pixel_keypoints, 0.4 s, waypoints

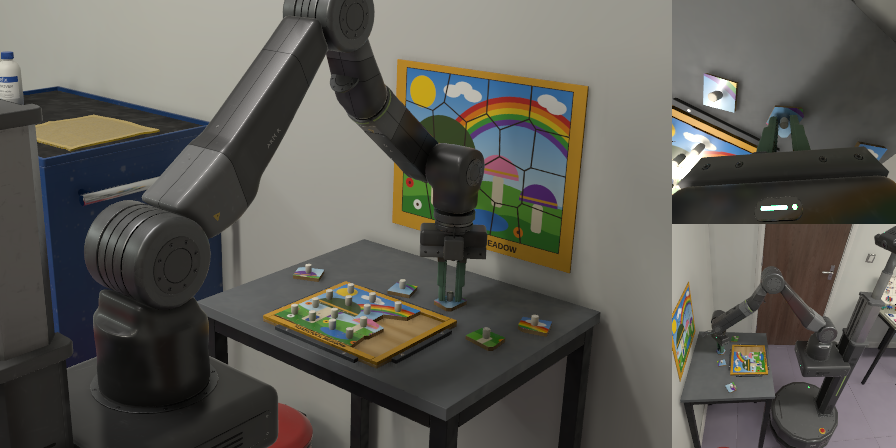R 198 120 1617, -1 95 32, 100 4 -8, 17. Base. Camera 1454, 1 -95 -32

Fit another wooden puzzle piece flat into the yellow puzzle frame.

R616497498607595498618595499 B500500500
